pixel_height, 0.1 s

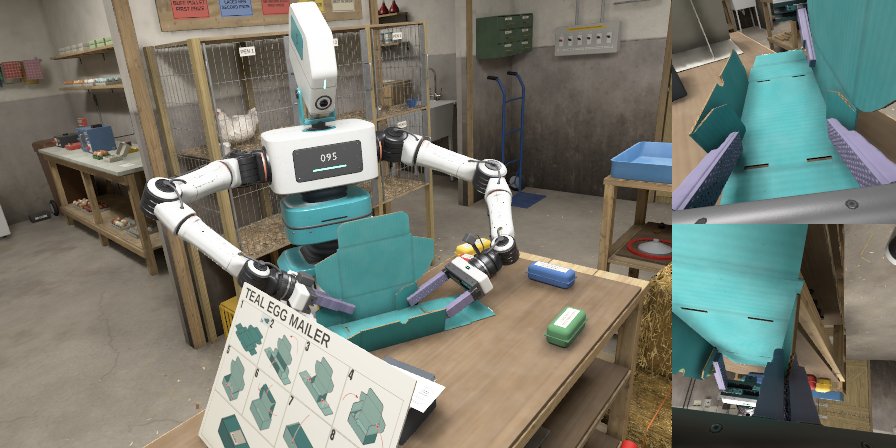R -32 616 1072, 80 54 25, -30 0 95, 3. L 151 633 1056, -86 42 -28, -31 0 95, 103. Base. Camera 671, -4 34 94, 99 10 0

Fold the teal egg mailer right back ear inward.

R348307053500500500497 L421310038500500500501
